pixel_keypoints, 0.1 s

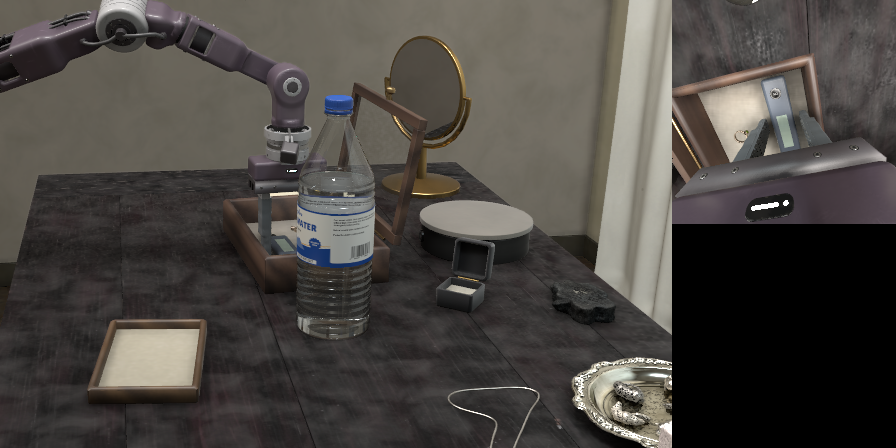R -77 36 1538, -3 95 32, -95 7 -30, 53. Camera 563, 3 -95 -32

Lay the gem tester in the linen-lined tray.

R451429502472537502427542502
